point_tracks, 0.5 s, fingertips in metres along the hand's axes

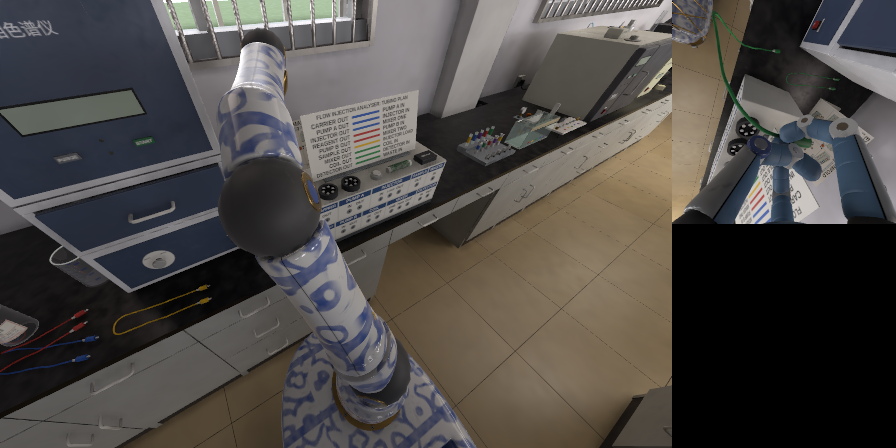R -155 -167 623, -13 48 87, -44 -81 38, 13, tips 0 29 103, 8 0 127, -8 0 128. Base. Head -30 47. Camera 749, 0 -68 -73
0: (271.3, 120.3, 0.518)
1: (278.4, 163.9, 0.616)
2: (274.0, 154.9, 0.629)
3 thumb: (0.000, 0.029, 0.103)
4 index: (0.008, 0.000, 0.127)
5 middle: (-0.008, 0.000, 0.128)
base: (0.000, 0.000, 0.000)
head: (-0.525, 0.821)

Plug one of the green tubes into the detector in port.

0: (313.2, 172.4, 0.580)
1: (312.8, 201.9, 0.683)
2: (308.8, 192.4, 0.694)
4 index: (-0.007, -0.001, 0.116)
5 middle: (0.007, -0.001, 0.116)
base: (0.000, 0.000, 0.001)
head: (-0.526, 0.821)
